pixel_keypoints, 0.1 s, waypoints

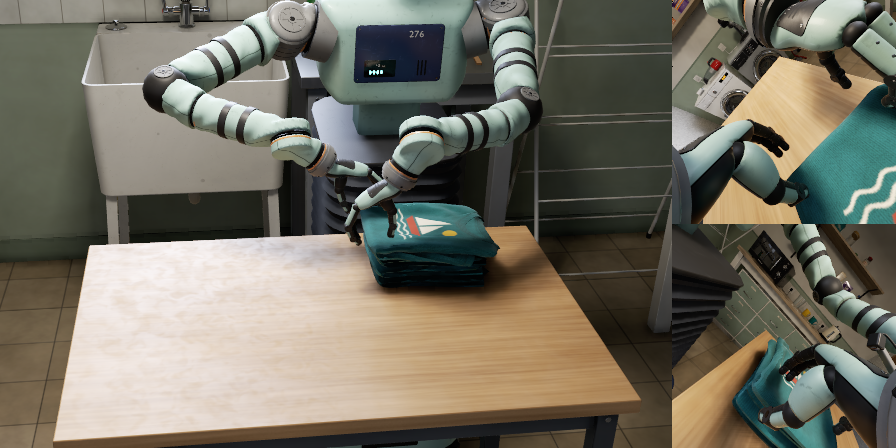R 52 -40 1900, 25 85 47, 96 -28 -1, 48, tips 13 9 104, 18 70 105, 3 70 105. L 69 19 1787, 10 88 47, 99 -15 6, 47, tips 12 -9 104, 18 -69 105, 3 -70 105. Base. Camera 941, 2 -89 -46

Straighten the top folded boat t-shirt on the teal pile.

R516367496511456496542446497t500500500i500500500m500500500 L537409493556497493522502492t500500500i500500500m500500500 B500501500
